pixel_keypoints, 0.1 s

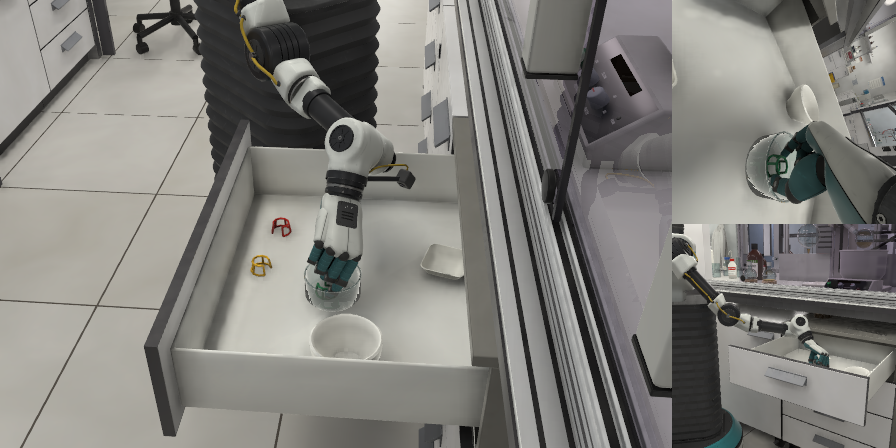R -12 92 1162, -36 79 49, 17 57 -80, 15, tips 15 26 124, 15 70 125, 6 44 66, -10 42 59, -21 40 54. Camera 776, -1 -81 -58

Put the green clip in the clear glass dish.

R519474487488553489492577486t500500500i500501500m500500500r500500500l500500500
